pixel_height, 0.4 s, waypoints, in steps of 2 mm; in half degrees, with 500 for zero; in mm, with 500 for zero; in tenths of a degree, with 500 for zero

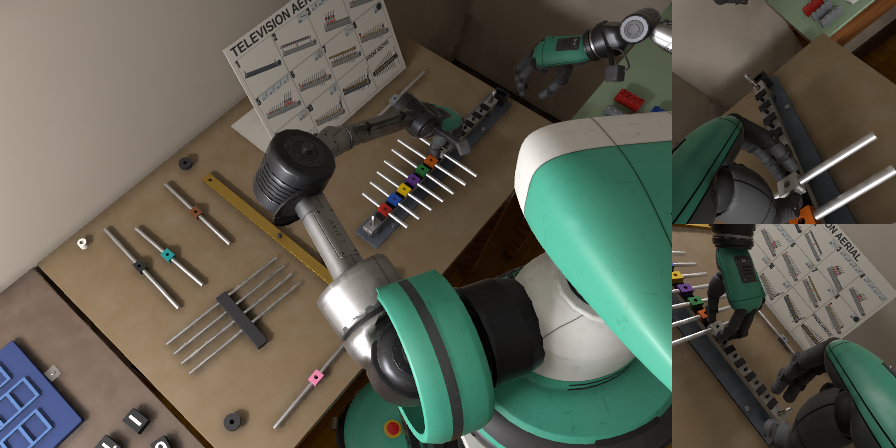R 398 848 778, -8 100 2, -94 -8 33, 24, tips 15 28 124, 24 67 125, 6 66 125, -10 40 66, -21 39 60. L 227 967 721, 3 100 1, -67 3 -74, 18, tips 15 -31 124, 24 -64 126, 7 -64 126, -10 -43 56, -22 -42 51. Base. Camera 1835, 0 87 48, 100 0 0

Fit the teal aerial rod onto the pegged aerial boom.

R533089493500500500499t500501500i500500500m500499500r500500500l500500500 L441142446500500500509t501506500i500498500m500496499r500502505l501502506 B500500500
